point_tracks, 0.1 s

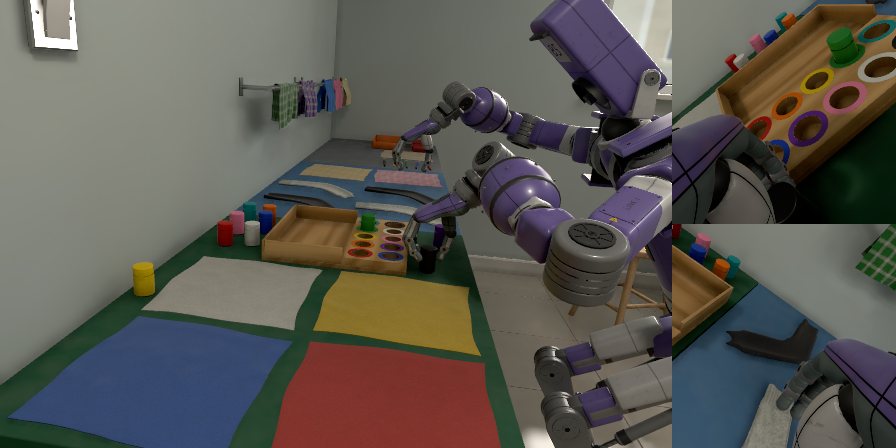R 215 -162 1397, -6 95 29, -98 -11 15, 50, tips 15 14 124, 21 79 126, 4 79 125, -12 80 122. L 190 60 1010, -6 95 29, 96 13 -25, 27, tips 15 -26 124, 22 -69 125, 4 -68 124, -12 -64 122. Base. Camera 385, 6 -95 -29
0: (415.9, 122.2, 1.362)
1: (423.8, 166.5, 1.392)
2: (398.9, 164.3, 1.403)
3: (0.015, 0.014, 0.124)
4: (0.021, 0.079, 0.126)
5: (0.004, 0.079, 0.125)
6: (-0.012, 0.080, 0.122)
10: (434.9, 195.1, 0.975)
11: (439.9, 254.1, 1.004)
12: (416.4, 250.6, 1.016)
13: (0.015, -0.026, 0.124)
14: (0.022, -0.069, 0.125)
15: (0.004, -0.068, 0.124)
16: (-0.012, -0.064, 0.122)
base: (0.000, 0.000, 0.000)

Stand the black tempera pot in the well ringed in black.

0: (415.9, 122.2, 1.362)
1: (423.8, 166.5, 1.392)
2: (399.0, 164.3, 1.403)
10: (436.1, 182.5, 0.970)
11: (437.3, 241.6, 1.001)
12: (421.1, 239.3, 1.009)
13: (0.017, -0.033, 0.122)
14: (0.021, -0.062, 0.124)
15: (0.004, -0.066, 0.124)
